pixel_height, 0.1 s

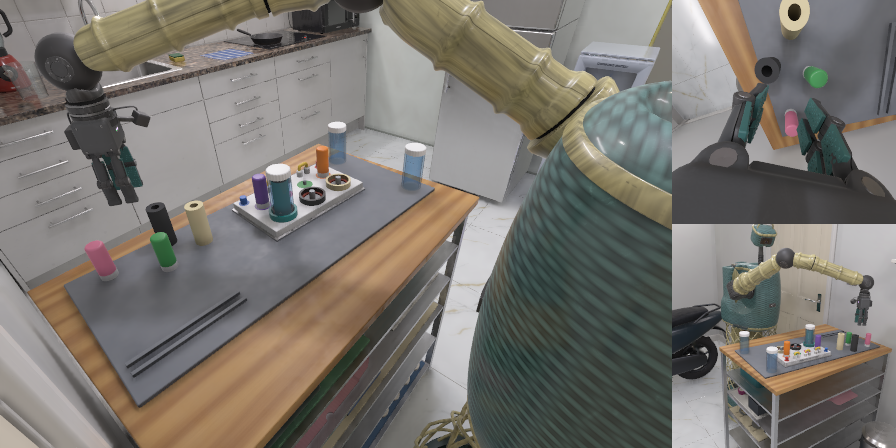R -425 359 614, 0 100 1, 27 1 -96, 50. Base. Camera 546, -1 60 80, 100 2 0

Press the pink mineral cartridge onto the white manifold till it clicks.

R099203173500508501500 B500500500
